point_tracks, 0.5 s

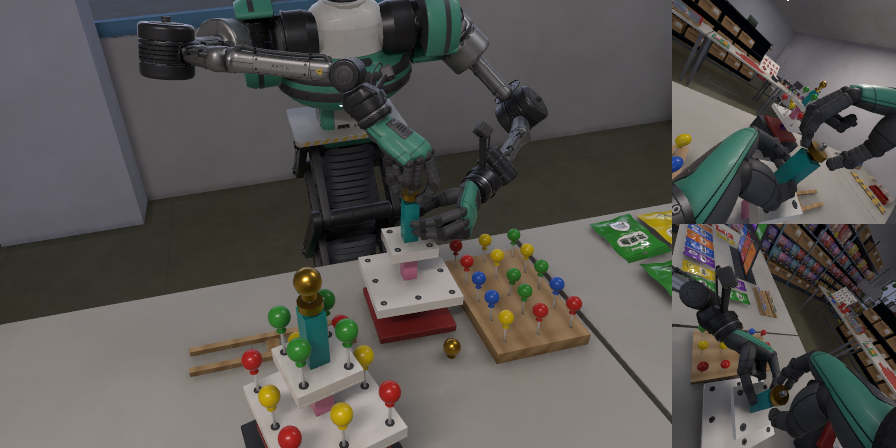R 125 -56 914, 5 83 55, 85 25 -46, 34, tips 15 22 125, 23 71 125, 6 71 125, -10 40 65, -22 39 59. L 143 -5 950, -95 31 1, -16 -55 82, 21, tips 14 -28 124, 23 -63 126, 6 -64 125, -10 -43 56, -22 -42 51. Base. Camera 754, -6 -83 -56
0: (410.4, 124.9, 0.849)
1: (394.1, 187.0, 0.927)
2: (422.8, 194.0, 0.902)
3: (0.015, 0.022, 0.125)
4: (0.023, 0.071, 0.125)
5: (0.006, 0.071, 0.125)
6: (-0.010, 0.040, 0.065)
7: (-0.022, 0.039, 0.059)
10: (479.8, 199.6, 0.948)
11: (412.0, 214.3, 0.967)
12: (418.6, 226.8, 0.933)
13: (0.014, -0.028, 0.124)
14: (0.023, -0.063, 0.126)
15: (0.006, -0.064, 0.125)
16: (-0.010, -0.043, 0.056)
17: (-0.022, -0.042, 0.051)
base: (0.000, 0.000, 0.000)

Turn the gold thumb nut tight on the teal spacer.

0: (410.2, 125.5, 0.847)
1: (395.2, 194.7, 0.905)
2: (422.2, 186.7, 0.922)
6: (-0.010, 0.040, 0.066)
7: (-0.021, 0.040, 0.059)
10: (479.6, 199.9, 0.949)
11: (413.1, 216.7, 0.961)
12: (417.3, 224.6, 0.940)
13: (0.015, -0.049, 0.118)
14: (0.021, -0.048, 0.121)
15: (0.005, -0.055, 0.121)
16: (-0.011, -0.042, 0.056)
17: (-0.021, -0.041, 0.051)
